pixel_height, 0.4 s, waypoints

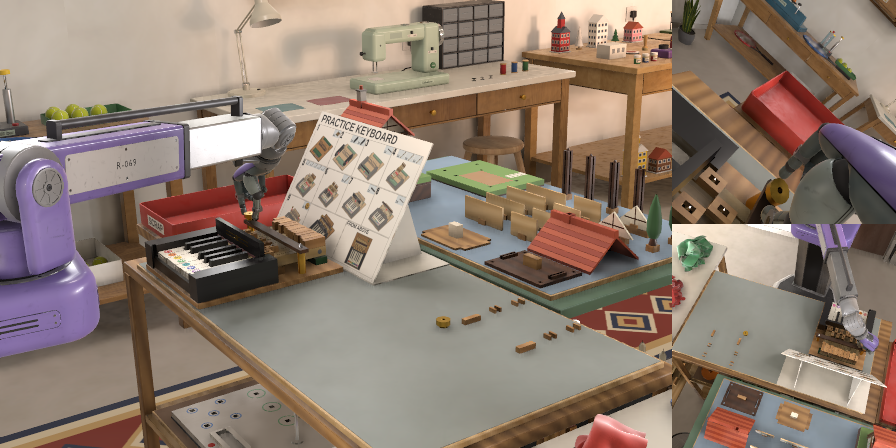R -212 616 1971, 1 100 0, -58 1 82, 16, tips 15 23 122, 15 71 123, 6 36 87, -8 32 78, -18 32 70. Base. Camera 714, -1 31 95, 100 4 0

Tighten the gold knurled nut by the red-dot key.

R249211096499392502499t500500500i500500500m500500500r500500500l500500501 B500500500
